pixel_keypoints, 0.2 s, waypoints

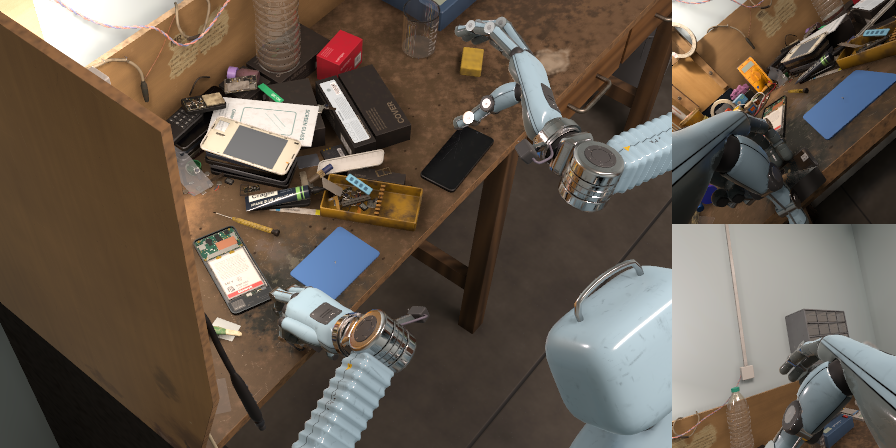R 181 -206 1441, -79 7 61, 8 -97 21, 108, tips 16 23 126, 25 155 127, 7 155 127, -11 156 122, -28 156 103. L -38 169 1600, 0 61 80, 70 57 -43, 74, tips 16 -43 128, 25 -132 128, 7 -134 128, -9 -63 72, -20 -61 63. Camera 2145, 0 -61 -79

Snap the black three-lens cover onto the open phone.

R705258500 L474601502493689505453633501t500499500i500500500m500501500r500500500l501500500
